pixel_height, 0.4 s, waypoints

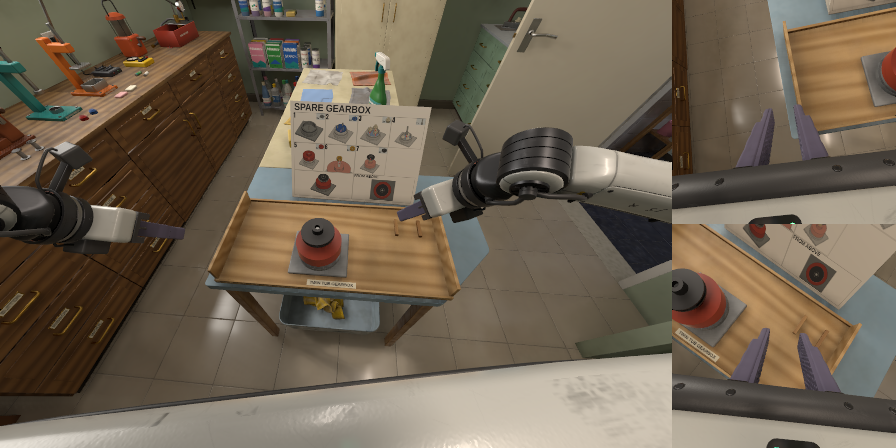R 173 383 332, -20 86 47, 92 0 39, 42. L -352 384 275, 6 87 49, 99 0 -12, 30. Base. Head -5 52. Camera 573, 0 79 61, 100 0 0

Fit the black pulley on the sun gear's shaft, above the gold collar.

done
